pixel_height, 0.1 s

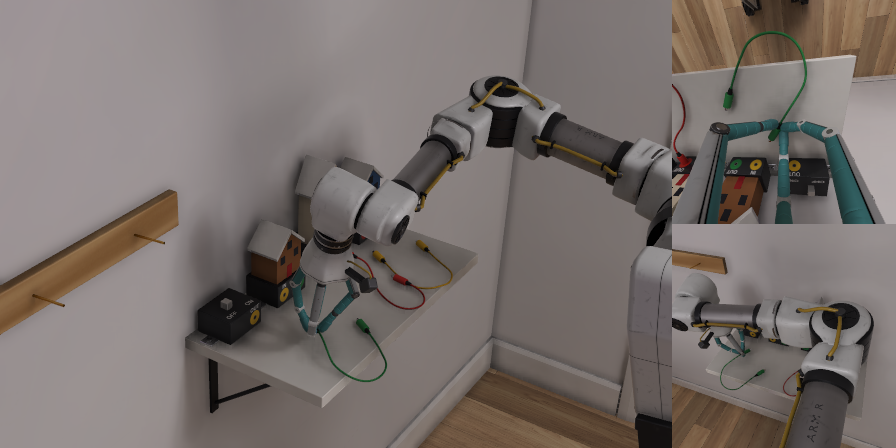R -5 1057 1517, -13 96 24, -93 -4 -37, 4, tips 0 -16 199, 2 -1 199, -5 3 201. Base. Camera 1095, 2 49 87, 100 -3 0

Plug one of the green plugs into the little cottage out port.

R322303055501473501503t500506499i490496496m513493494 B500500500
